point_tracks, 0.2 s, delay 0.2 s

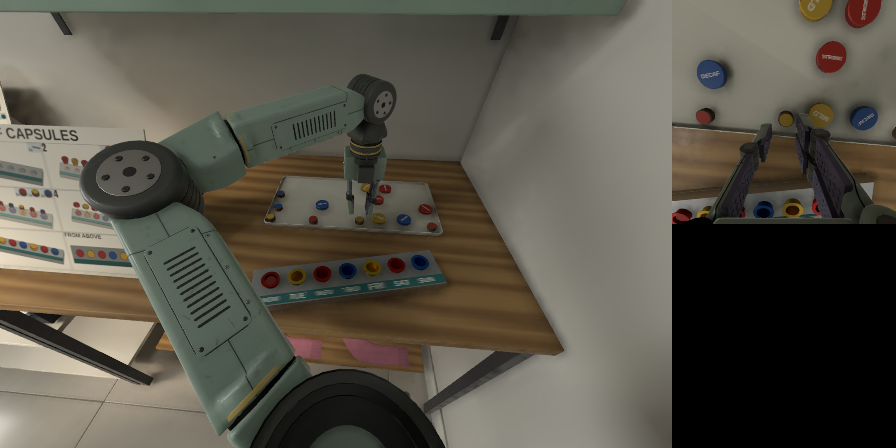R 59 -43 594, 0 72 69, 100 0 1, 30. Base. Head 6 45. Camera 1247, 0 -71 -70
0: (363.0, 162.1, 0.511)
1: (348.8, 205.5, 0.594)
2: (369.0, 205.6, 0.595)
base: (0.000, 0.000, 0.000)
head: (0.106, 0.777)

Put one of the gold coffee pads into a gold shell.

0: (364.0, 163.4, 0.515)
1: (349.9, 206.2, 0.599)
2: (369.9, 205.8, 0.600)
